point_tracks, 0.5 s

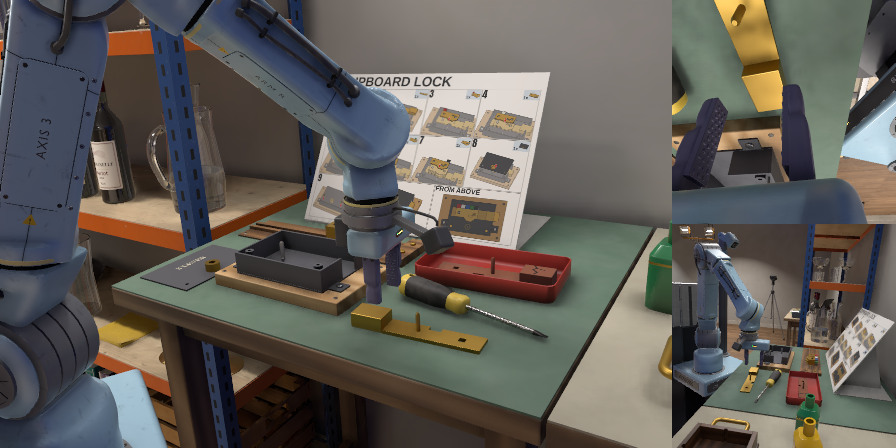R 48 81 740, 7 94 32, -50 31 -80, 44. Base. Camera 375, -7 -94 -32
0: (369.7, 195.2, 0.701)
1: (386.6, 280.2, 0.765)
2: (362.7, 301.4, 0.714)
base: (0.000, 0.000, 0.000)

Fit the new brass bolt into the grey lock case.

0: (369.6, 205.1, 0.706)
1: (386.3, 288.8, 0.770)
2: (362.3, 310.4, 0.719)
